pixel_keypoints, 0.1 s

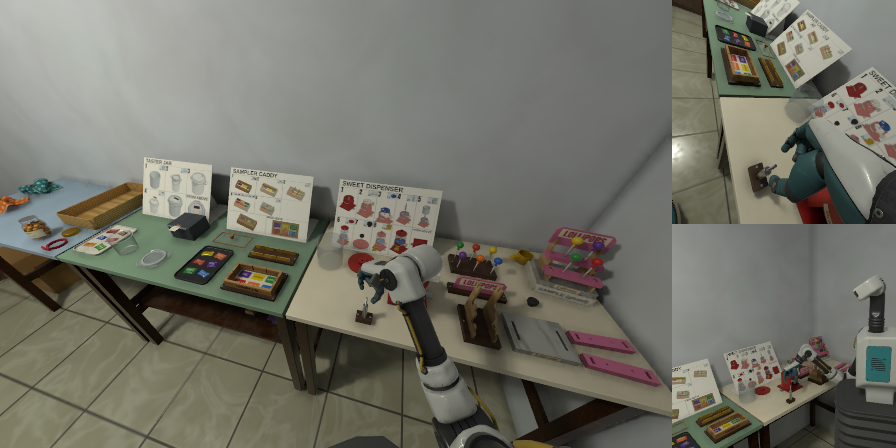R 92 199 650, -11 84 53, -52 -51 69, 24, tips 15 20 124, 15 74 125, 6 44 74, -10 41 66, -21 39 59. Base. Camera 681, 1 -81 -59

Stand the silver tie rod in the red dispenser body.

R539559511534611515527598505t500505500i500495500m500500500r500501499l501500500 B500500500
